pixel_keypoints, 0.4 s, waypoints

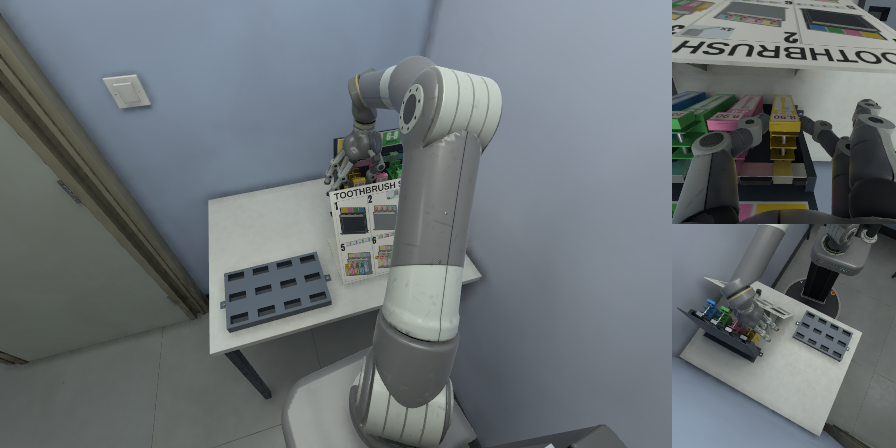R 74 -138 915, -1 68 73, -96 20 -20, 35, tips 0 -30 176, 30 103 174, 0 29 178, -30 95 176. Base. Head -23 49. Camera 819, 0 -66 -75

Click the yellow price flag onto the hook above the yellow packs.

R524383502527430501516434504t500506499i500506496m500490497r500500500 E501500
